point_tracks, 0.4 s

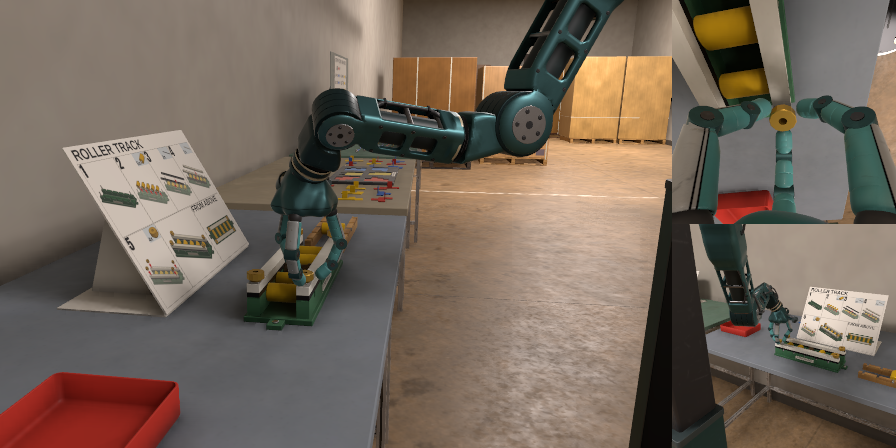R -47 73 845, 0 97 22, 68 17 -72, 30, tips 0 -24 152, 20 12 151, -20 12 152. Base. Camera 349, 0 -97 -23
0: (303.7, 193.3, 0.818)
1: (294.3, 266.9, 0.863)
2: (315.1, 274.4, 0.827)
3: (0.000, -0.024, 0.152)
4: (0.020, 0.012, 0.151)
5: (-0.020, 0.012, 0.152)
base: (0.000, 0.000, 0.000)

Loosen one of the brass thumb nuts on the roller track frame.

0: (303.4, 193.9, 0.816)
1: (307.4, 265.4, 0.872)
2: (300.0, 277.0, 0.817)
3: (0.000, -0.027, 0.153)
4: (0.023, 0.013, 0.152)
5: (-0.023, 0.013, 0.153)
